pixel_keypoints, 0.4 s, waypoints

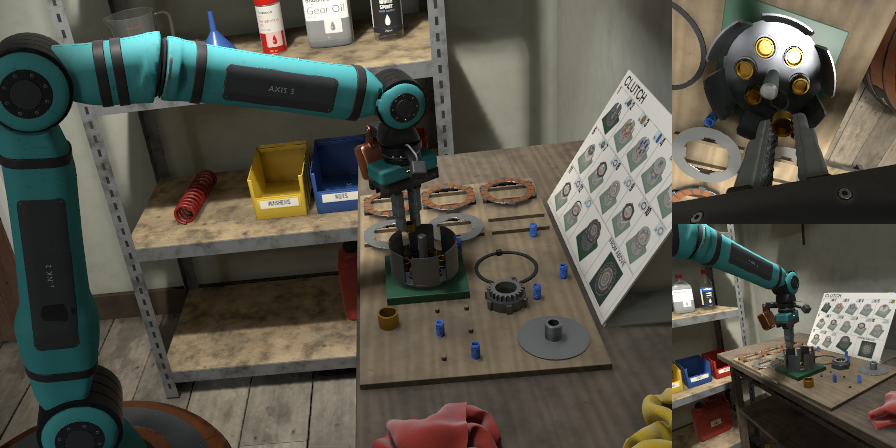R 125 -6 1378, 13 87 48, -87 33 -36, 18. Camera 793, -13 -87 -48

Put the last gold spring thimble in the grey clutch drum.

R566399504580488503564497505
